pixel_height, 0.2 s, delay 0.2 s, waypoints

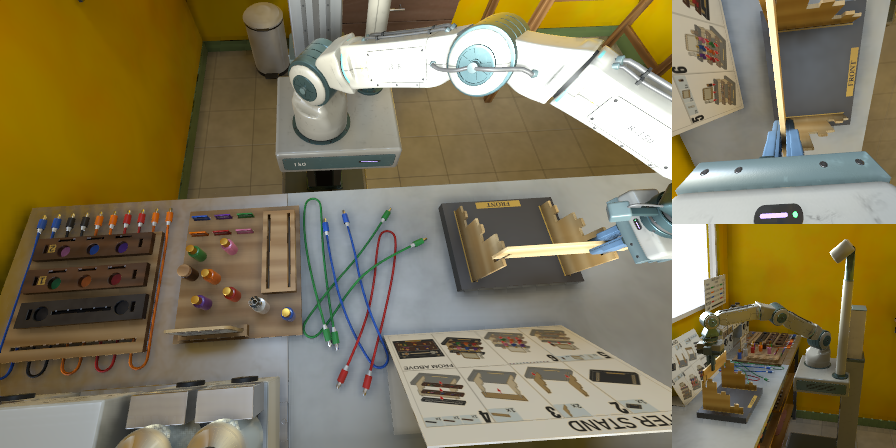R 501 534 187, 0 100 0, -7 0 100, 6. Base. Camera 740, 1 92 40, 100 -1 0

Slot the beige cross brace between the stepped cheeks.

R594246200500500500494
